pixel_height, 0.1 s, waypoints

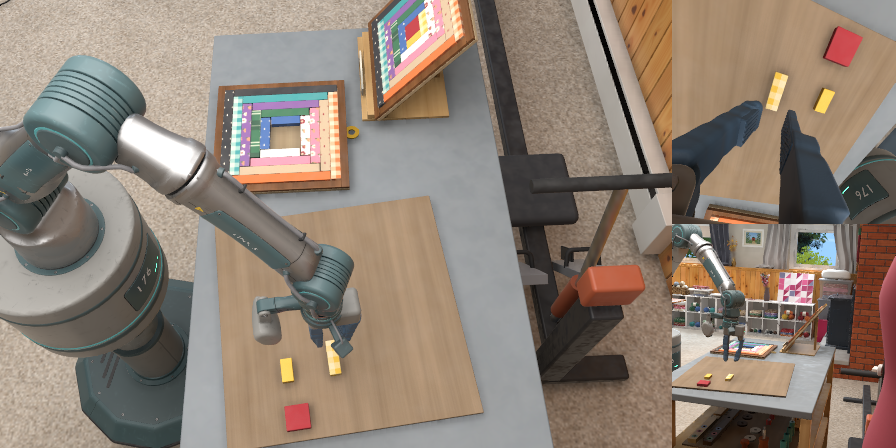R -64 1071 364, -6 100 -1, -98 -6 -17, 28. Base. Camera 1163, -3 88 48, 100 4 0

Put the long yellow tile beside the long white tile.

R323347082499504500500 B500500500
